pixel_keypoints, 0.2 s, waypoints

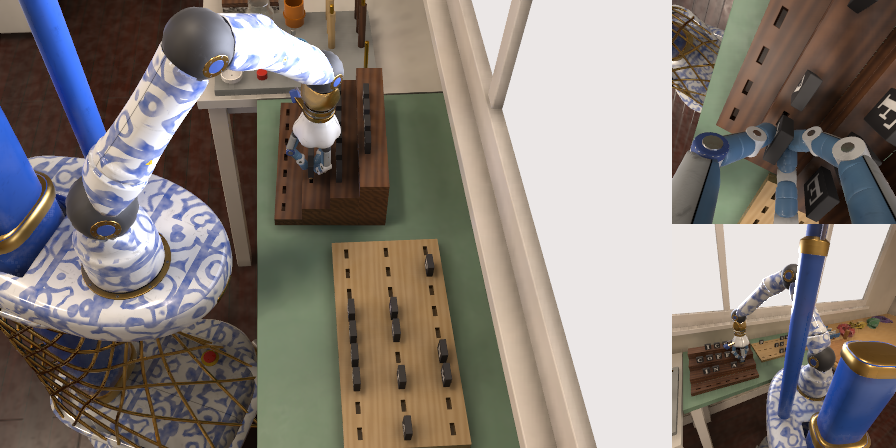R -46 -122 1455, -9 58 81, 100 5 7, 7, tips 0 -16 147, 6 7 143, -6 7 144. Base. Camera 1218, 1 -58 -81

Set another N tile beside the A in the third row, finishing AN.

R482353501472411502481412501t500513494i492492495m509491494 B500500500
